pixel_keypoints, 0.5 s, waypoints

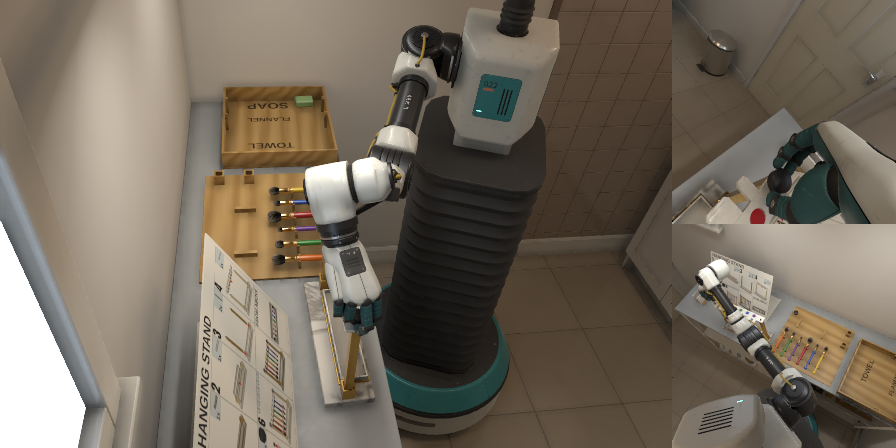R 35 150 957, -6 73 68, 42 64 -64, 25, tips 15 27 124, 24 67 126, 6 67 126, -10 40 62, -21 39 56. Base. Camera 1016, 6 -73 -68

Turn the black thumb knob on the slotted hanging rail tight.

R527560501525626494517641507t502516495i499491498m499491497r500500502l500500500 B500500500
